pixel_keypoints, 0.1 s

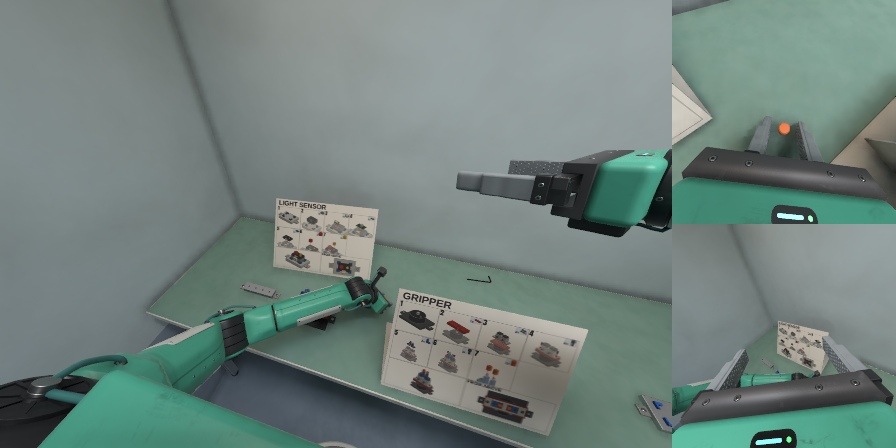R 201 -63 279, -51 -27 82, 86 -24 46, 110. L 186 284 844, 58 36 73, 49 55 -67, 36. Base. Head 15 40. Camera 1637, 0 -77 -64

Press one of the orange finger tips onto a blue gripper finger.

R821442499629436500684414499 L533604501553620501543602501 B500500500
